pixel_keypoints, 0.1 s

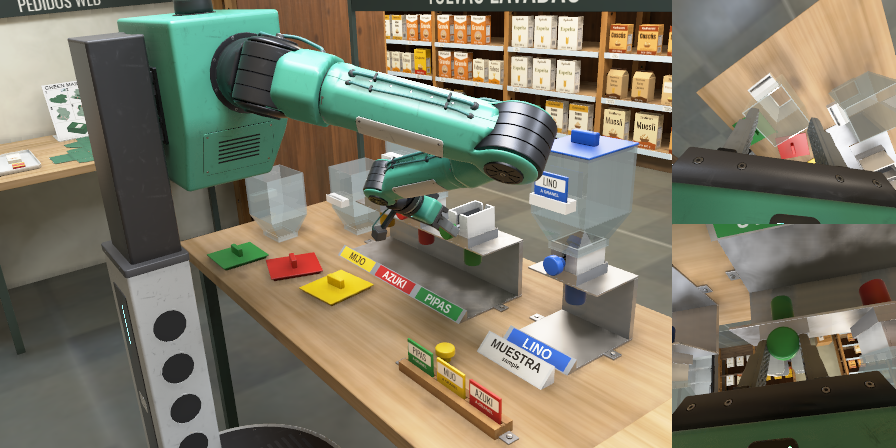R 236 8 1383, 68 43 60, -54 -26 80, 36. L -178 -333 1868, 8 93 36, 98 -1 -20, 60. Base. Camera 710, -8 -93 -36

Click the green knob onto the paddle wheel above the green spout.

R575467500616509503602500497 L433265500 B500500500
